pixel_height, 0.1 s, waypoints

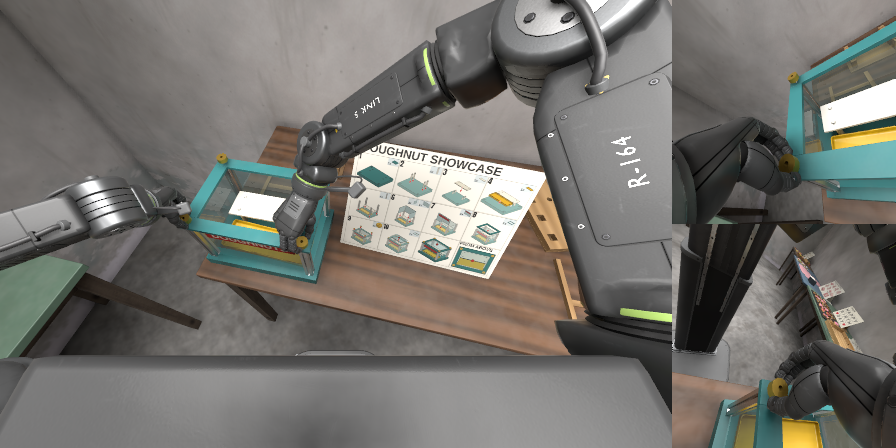R -70 458 239, 0 100 0, -63 0 -77, 21, tips 12 22 105, 20 56 105, 6 56 106, -8 34 55, -17 33 50. L -331 459 295, 0 100 0, 32 0 -95, 21, tips 13 -22 105, 19 -56 105, 6 -56 105, -8 -34 55, -18 -33 50. Base. Head 0 58. Camera 668, 0 85 52, 100 0 0

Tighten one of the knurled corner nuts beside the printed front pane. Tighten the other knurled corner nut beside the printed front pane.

R301240209500570500485t500504499i499499500m500497499l500500500 L183218206500561500497t499497499i501501500m500501500r500500500l500500499 B500500500 E499498
